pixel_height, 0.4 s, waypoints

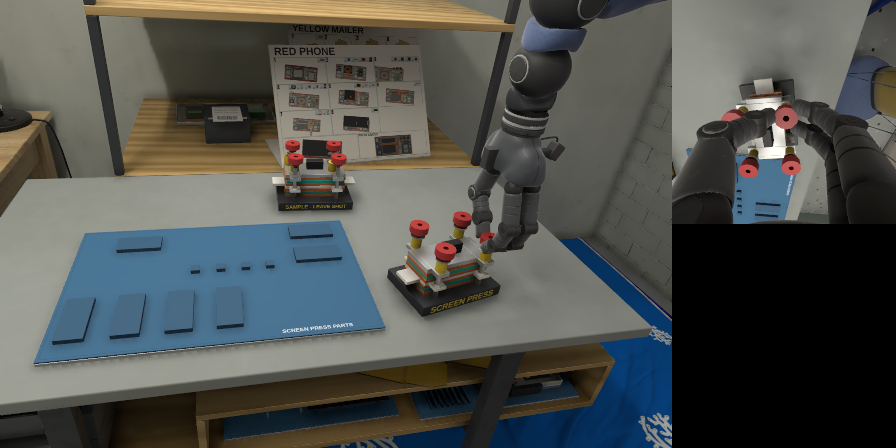R 279 403 656, 0 100 0, 28 0 -96, 17, tips 0 -21 176, 15 19 178, -15 19 177. Base. Camera 522, 4 52 85, 100 -7 0

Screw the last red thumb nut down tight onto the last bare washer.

R490234119500534500485t500529485i500476490m500478490 B500500500
